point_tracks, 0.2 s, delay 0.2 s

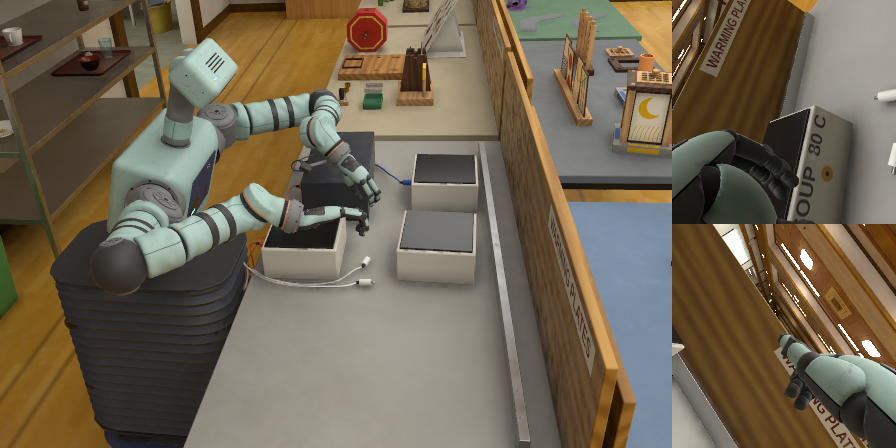R 30 37 1318, 61 73 31, 80 -56 -23, 0, tips 54 81 67, 20 67 88, 4 71 93. L 74 -61 1633, 34 75 57, -69 -22 69, 29, tips 13 -19 105, 20 -60 105, 5 -60 105. Base. Camera 934, -6 -86 -51
0: (312.6, 196.4, 1.281)
1: (346.0, 244.5, 1.321)
2: (354.1, 238.9, 1.316)
3: (0.054, 0.081, 0.067)
4: (0.020, 0.067, 0.088)
5: (0.004, 0.071, 0.093)
10: (349.3, 158.7, 1.565)
11: (358.2, 196.3, 1.650)
12: (372.5, 200.1, 1.616)
13: (0.013, -0.019, 0.105)
14: (0.020, -0.060, 0.105)
15: (0.005, -0.060, 0.105)
base: (0.000, 0.000, 0.000)

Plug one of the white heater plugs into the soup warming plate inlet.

0: (312.5, 196.6, 1.281)
1: (346.0, 244.7, 1.320)
2: (354.1, 239.1, 1.316)
10: (357.1, 180.9, 1.526)
11: (353.8, 218.4, 1.614)
12: (372.0, 222.5, 1.594)
13: (0.013, -0.018, 0.104)
14: (0.020, -0.059, 0.105)
